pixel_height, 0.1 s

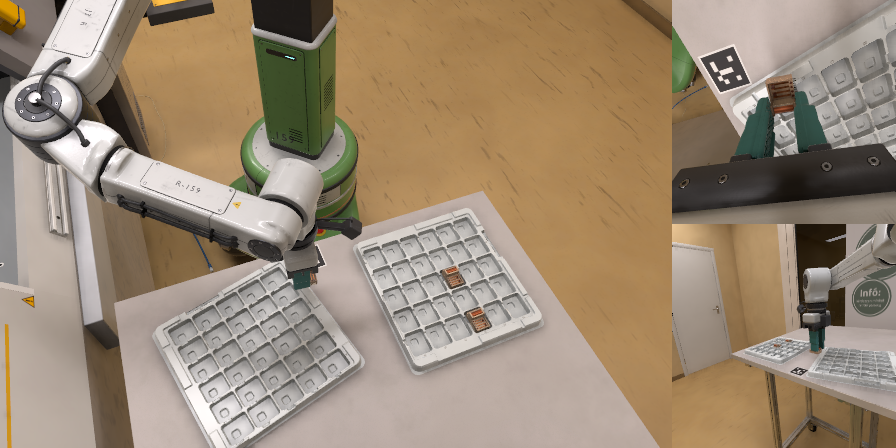R -56 778 447, 0 100 0, 25 0 -97, 25. Camera 856, 1 82 58, 100 -1 0

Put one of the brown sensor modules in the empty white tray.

R284279069500473500475
